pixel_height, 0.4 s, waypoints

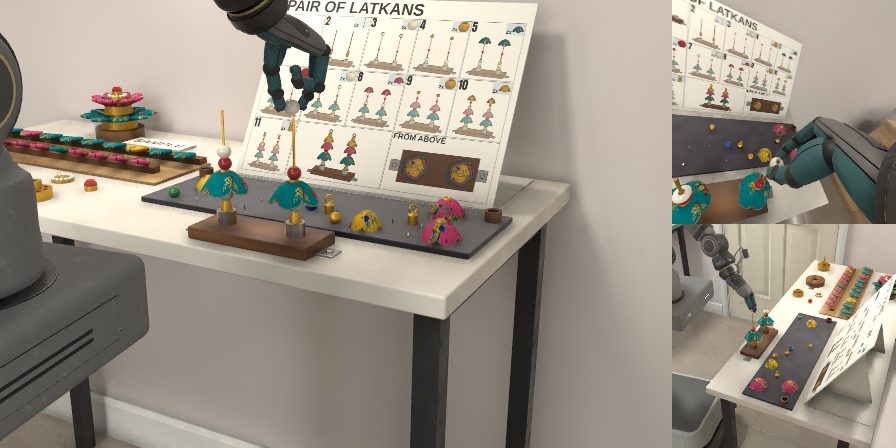R -50 167 957, -13 95 28, 93 2 36, 6, tips 13 26 105, 13 52 106, 5 37 58. Camera 344, 0 31 95, 100 0 0

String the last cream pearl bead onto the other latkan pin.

R293120153500500500494t502507498i501493498m500500499
